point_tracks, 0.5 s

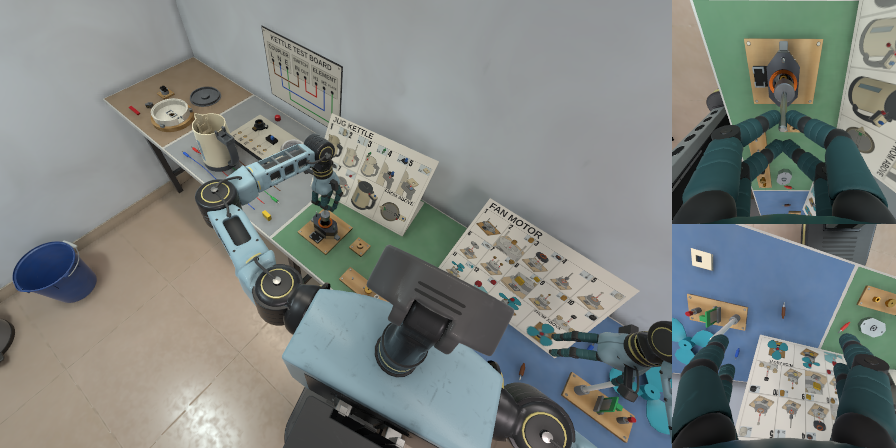R 555 299 719, -5 48 87, -89 -41 18, 112, tips 19 -66 131, 19 66 131, -19 66 131, -19 -66 131. L -22 -63 1057, 11 65 76, 66 -62 43, 3, tips 19 9 131, 19 -11 131, -19 -7 130, -19 5 130. Base. Camera 1020, 2 -56 -83
0: (632.0, 350.4, 0.614)
1: (617.4, 372.7, 0.707)
2: (555.9, 343.7, 0.731)
3: (0.019, -0.066, 0.131)
4: (0.019, 0.066, 0.131)
5: (-0.019, 0.066, 0.131)
6: (-0.019, -0.066, 0.131)
10: (323.0, 175.8, 0.966)
11: (330.5, 201.6, 1.062)
12: (325.8, 205.8, 1.052)
13: (0.019, 0.009, 0.131)
14: (0.019, -0.011, 0.131)
15: (-0.019, -0.007, 0.130)
16: (-0.019, 0.005, 0.130)
base: (0.000, 0.000, 0.000)

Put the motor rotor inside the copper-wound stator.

0: (632.0, 350.5, 0.614)
1: (617.3, 372.8, 0.707)
2: (555.9, 343.8, 0.731)
10: (323.8, 181.1, 0.987)
11: (330.3, 206.6, 1.081)
12: (326.3, 210.1, 1.072)
13: (0.019, 0.001, 0.127)
14: (0.019, 0.001, 0.126)
15: (-0.019, 0.003, 0.125)
16: (-0.019, -0.006, 0.125)
